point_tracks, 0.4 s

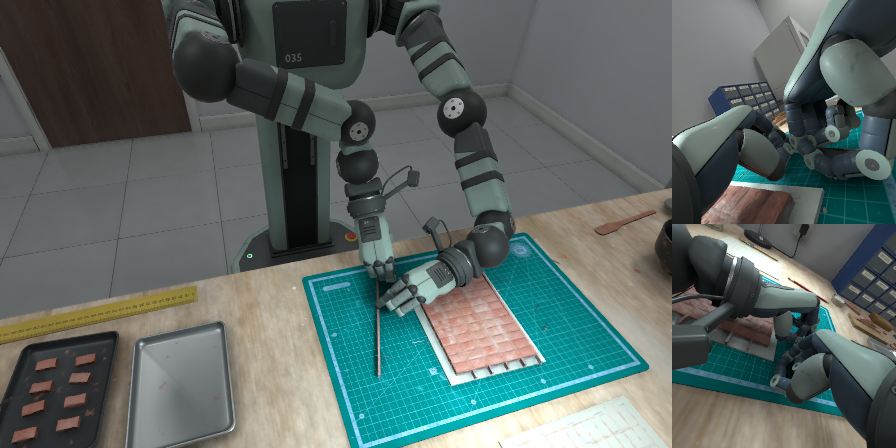R 97 88 714, 32 72 61, -7 66 -75, 0, tips 15 34 90, 16 43 91, 5 37 55, -8 34 50. L 72 128 652, -74 59 32, 42 3 91, 0, tips 18 -37 67, 14 -40 105, 5 -37 63, -9 -34 56. Camera 544, 2 -75 -66
0: (372.6, 224.1, 0.641)
1: (391.1, 269.7, 0.721)
2: (391.5, 278.4, 0.706)
3: (0.015, 0.034, 0.090)
4: (0.016, 0.043, 0.091)
5: (0.005, 0.037, 0.055)
6: (-0.008, 0.034, 0.050)
10: (442.9, 261.3, 0.614)
11: (382.4, 302.9, 0.661)
12: (378.4, 304.8, 0.643)
13: (0.018, -0.037, 0.067)
14: (0.014, -0.040, 0.105)
15: (0.005, -0.037, 0.063)
16: (-0.009, -0.034, 0.056)

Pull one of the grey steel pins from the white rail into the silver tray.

0: (372.8, 224.1, 0.640)
1: (391.2, 269.7, 0.721)
2: (391.6, 278.5, 0.706)
3: (0.015, 0.036, 0.089)
4: (0.016, 0.040, 0.089)
5: (0.005, 0.038, 0.054)
6: (-0.008, 0.035, 0.049)
10: (441.9, 262.9, 0.617)
11: (381.9, 304.1, 0.665)
12: (377.8, 306.1, 0.647)
13: (0.018, -0.038, 0.067)
14: (0.015, -0.037, 0.103)
